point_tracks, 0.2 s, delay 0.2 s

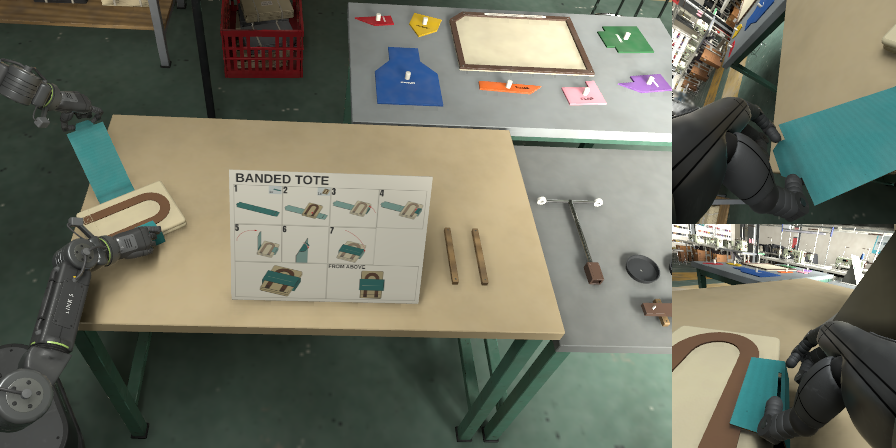R -447 29 1372, -5 1 100, 95 -32 5, 22, tips 14 15 90, 13 63 92, 5 37 62, -8 34 56, -18 33 50. L -623 -242 1459, -15 50 85, -83 41 -39, 24, tips 13 -14 91, 13 -64 91, 5 -38 53, -8 -35 47, -18 -35 43. Base. Camera 1157, 6 -62 -79
0: (127.1, 235.9, 1.252)
1: (134.0, 238.3, 1.371)
2: (151.5, 232.5, 1.373)
3: (0.014, 0.015, 0.090)
4: (0.013, 0.063, 0.092)
5: (0.005, 0.037, 0.062)
6: (-0.008, 0.034, 0.056)
7: (-0.018, 0.033, 0.050)
10: (71.9, 91.7, 1.357)
11: (74.0, 128.3, 1.451)
12: (91.8, 122.2, 1.468)
13: (0.013, -0.014, 0.091)
14: (0.013, -0.064, 0.091)
15: (0.005, -0.038, 0.053)
16: (-0.008, -0.035, 0.047)
17: (-0.018, -0.035, 0.043)
base: (0.000, 0.000, 0.000)

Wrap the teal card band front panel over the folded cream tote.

0: (127.3, 236.4, 1.254)
1: (133.7, 239.0, 1.373)
2: (152.2, 232.7, 1.375)
3: (0.013, 0.012, 0.090)
4: (0.013, 0.063, 0.091)
5: (0.005, 0.037, 0.063)
10: (68.4, 94.8, 1.439)
11: (78.9, 136.7, 1.518)
12: (90.0, 132.7, 1.529)
13: (0.014, -0.022, 0.089)
14: (0.015, -0.056, 0.089)
15: (0.005, -0.038, 0.052)
16: (-0.008, -0.035, 0.048)
